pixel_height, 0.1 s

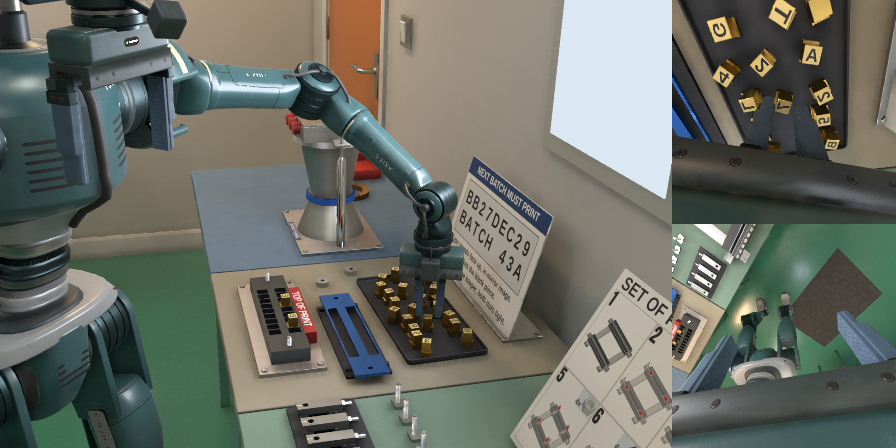R -202 229 736, 0 100 0, -46 0 -89, 110. L 172 700 1306, -1 100 0, 98 1 -18, 23. Base. Camera 749, 0 38 93, 100 0 0

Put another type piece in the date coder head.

L427309046499503499500
